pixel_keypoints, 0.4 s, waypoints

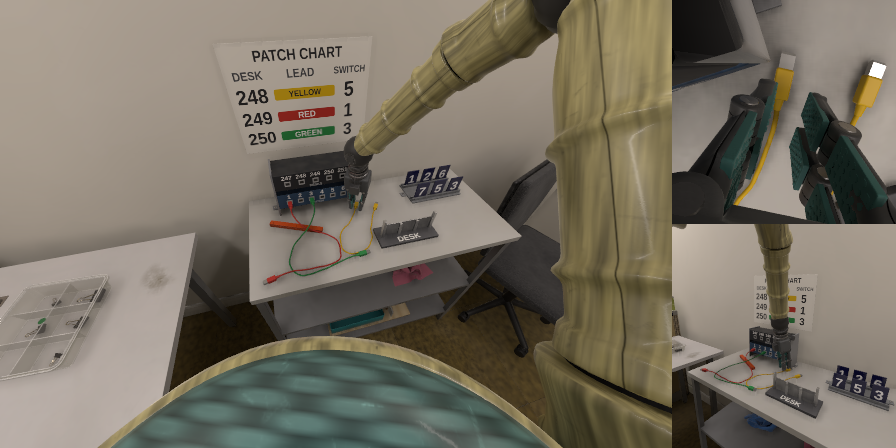R 78 -82 844, 6 55 83, 95 23 -22, 23. Camera 609, 0 -68 -73

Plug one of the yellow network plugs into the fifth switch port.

R520438524513470520523473523
